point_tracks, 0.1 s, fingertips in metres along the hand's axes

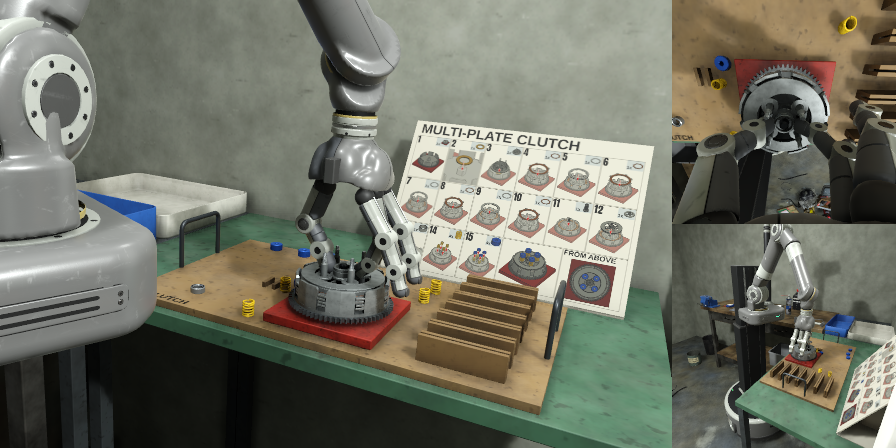R 10 53 847, -7 96 25, 89 18 -42, 23, tips 0 -24 175, 30 94 177, 0 22 177, -30 97 176. Camera 360, 7 -96 -25
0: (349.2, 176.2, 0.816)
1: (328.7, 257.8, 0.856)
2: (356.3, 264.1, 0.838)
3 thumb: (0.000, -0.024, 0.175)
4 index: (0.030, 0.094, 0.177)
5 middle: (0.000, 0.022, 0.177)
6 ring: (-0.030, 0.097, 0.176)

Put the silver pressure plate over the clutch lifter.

0: (349.4, 175.5, 0.816)
1: (328.4, 257.0, 0.856)
2: (356.8, 263.5, 0.838)
3 thumb: (0.000, -0.026, 0.175)
5 middle: (0.000, 0.024, 0.178)
